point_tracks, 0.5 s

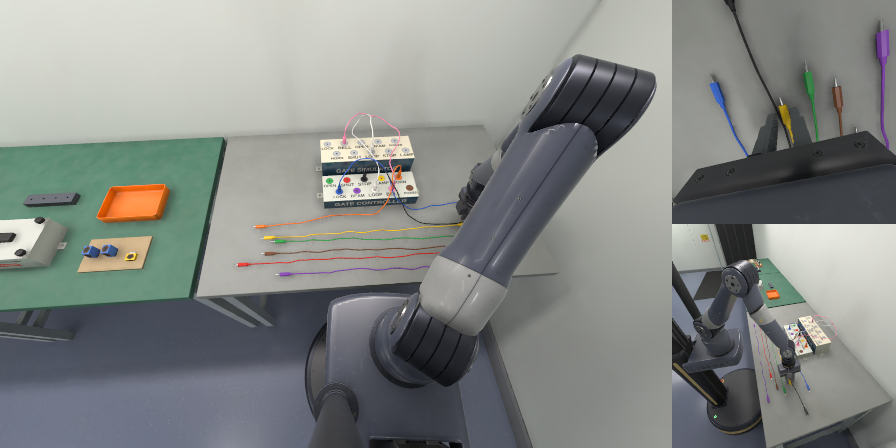R 421 -10 826, 20 47 86, 9 87 -49, 21. Base. Camera 740, 0 -50 -87
0: (475.5, 199.5, 0.723)
1: (463.3, 214.5, 0.836)
2: (467.5, 225.3, 0.816)
base: (0.000, 0.000, 0.000)

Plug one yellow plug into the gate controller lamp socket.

0: (461.8, 199.5, 0.714)
1: (461.9, 211.9, 0.819)
2: (466.6, 223.7, 0.798)
